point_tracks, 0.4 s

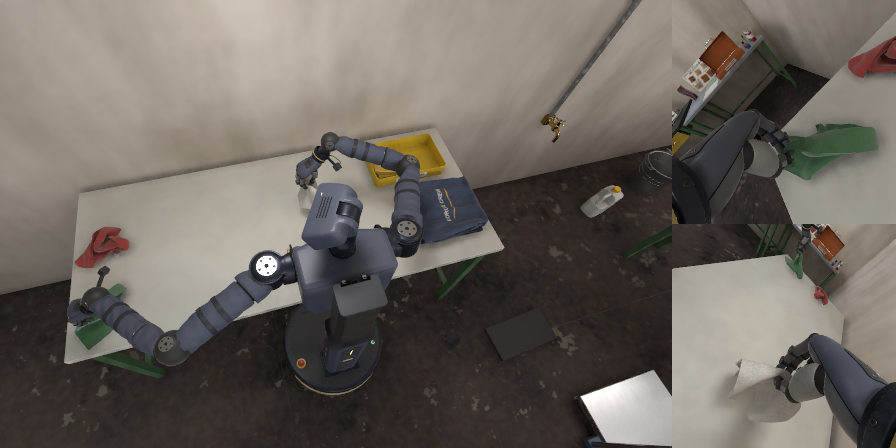R -117 -163 1457, -4 50 86, -90 36 -26, 5, tips 17 39 123, 21 58 125, 5 59 125, -13 54 121, -28 56 109. L -848 309 1220, -10 50 86, 99 2 11, 3, tips 17 -41 123, 21 -60 126, 4 -58 125, -13 -53 122, -27 -56 109. Base. Camera 2170, 5 -50 -87
0: (306.2, 165.3, 1.354)
1: (309.7, 182.9, 1.460)
2: (304.3, 184.9, 1.454)
3: (0.017, 0.039, 0.123)
4: (0.021, 0.058, 0.125)
5: (0.005, 0.059, 0.125)
6: (-0.013, 0.054, 0.121)
7: (-0.028, 0.056, 0.109)
10: (73.9, 300.8, 1.116)
11: (96.1, 311.2, 1.221)
12: (89.1, 311.3, 1.219)
13: (0.017, -0.041, 0.123)
14: (0.021, -0.060, 0.126)
15: (0.004, -0.058, 0.125)
16: (-0.013, -0.053, 0.122)
17: (-0.027, -0.056, 0.109)
base: (0.000, 0.000, 0.000)

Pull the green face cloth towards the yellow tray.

0: (306.3, 165.5, 1.354)
1: (309.3, 183.2, 1.460)
2: (304.8, 184.8, 1.455)
3: (0.017, 0.052, 0.118)
4: (0.021, 0.050, 0.122)
5: (0.004, 0.055, 0.123)
10: (75.4, 291.7, 1.100)
11: (97.3, 303.0, 1.205)
12: (91.2, 303.0, 1.203)
13: (0.017, -0.052, 0.118)
14: (0.020, -0.050, 0.122)
15: (0.005, -0.055, 0.124)
17: (-0.027, -0.055, 0.109)
